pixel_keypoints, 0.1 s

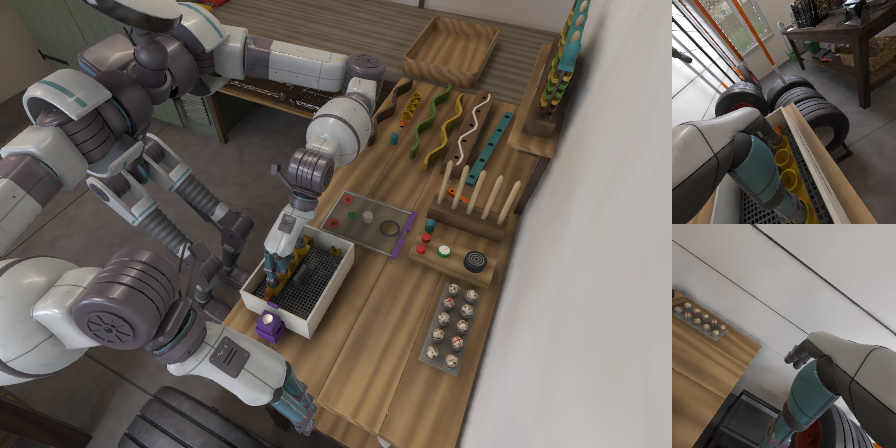R -106 243 573, 1 63 78, 90 34 -28, 119, tips 21 -14 152, 30 130 154, 6 130 155. L -122 95 971, 2 62 78, 46 -70 55, 73, tips 22 5 153, 21 -122 155, 9 -55 89. Base. Camera 880, -2 -63 -78

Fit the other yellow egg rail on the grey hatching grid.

Rt500500500m500500500 L443501482459527482440566485t500499500i500502500m500500504 B500500500
